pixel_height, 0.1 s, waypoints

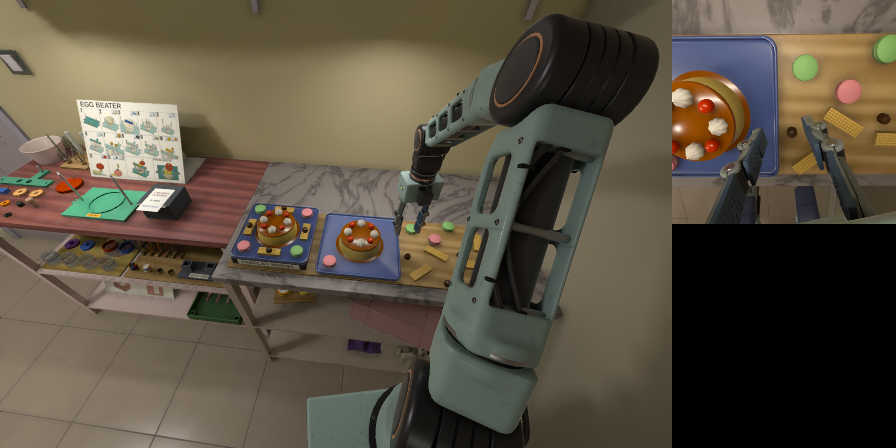R 214 584 543, 0 100 -1, 99 1 14, 50. Base. Camera 694, 0 72 69, 100 0 0

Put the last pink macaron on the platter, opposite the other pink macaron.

R427228086500492499500 B500500501
